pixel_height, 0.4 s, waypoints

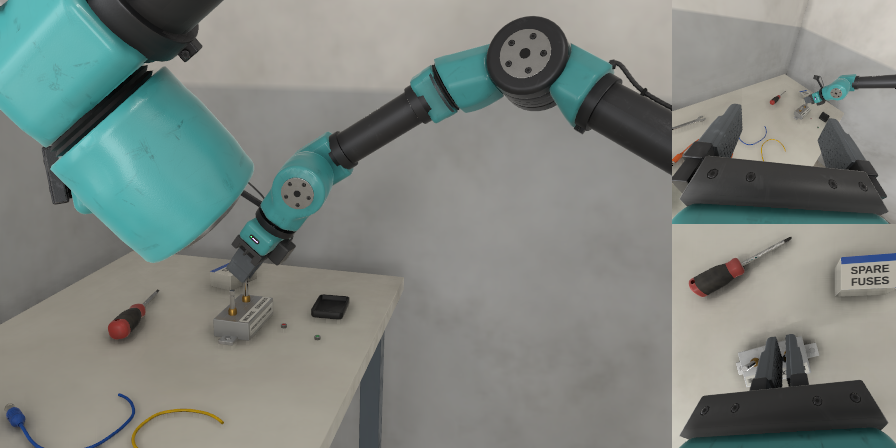R -153 377 1044, -55 80 22, 37 0 93, 9. L -166 103 537, -37 15 92, 92 -8 38, 94. Camera 465, 0 28 96, 100 -1 0

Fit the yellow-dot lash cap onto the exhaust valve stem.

R241270083500500499517 L130161362
